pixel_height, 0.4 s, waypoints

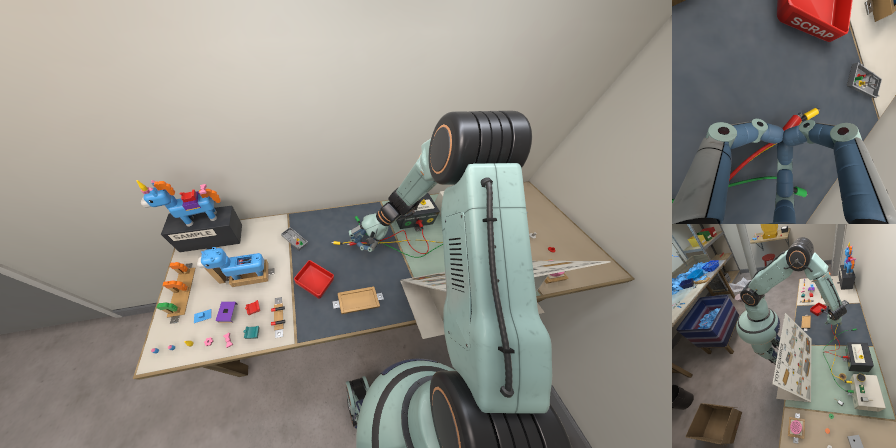R 76 695 465, -52 85 -5, -51 -26 82, 2, tips 0 -9 132, 6 4 129, -9 7 132. Base. Camera 748, 0 78 62, 100 0 0

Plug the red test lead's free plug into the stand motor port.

R381236069498540504498t500506496i497498498m507495495 B500500500
